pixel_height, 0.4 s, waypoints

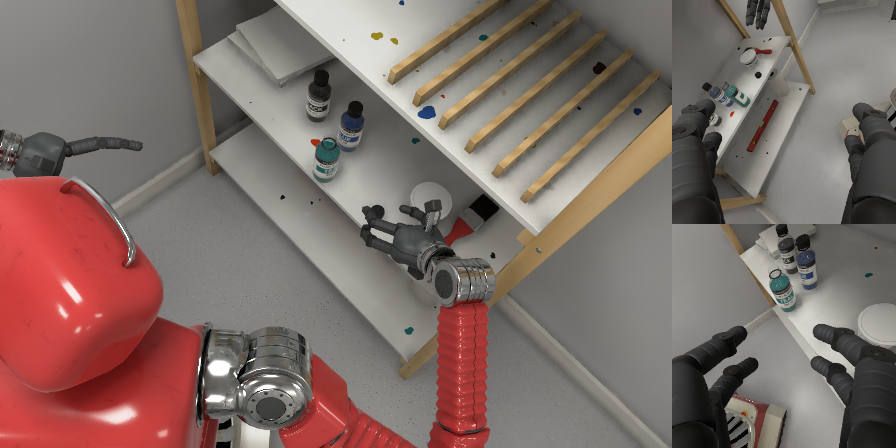R 195 933 464, -36 60 72, 93 28 23, 63, tips 18 -43 147, 18 36 147, -18 36 147, -18 -36 147. L -272 850 460, 84 55 -2, -29 42 -86, 126, tips 18 74 147, 18 -74 147, -18 -74 147, -18 74 147. Camera 1145, 10 90 43, 99 -11 0

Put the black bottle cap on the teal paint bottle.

R385212163501522491487t500509499i500493499m500493499r500507499 L115186295
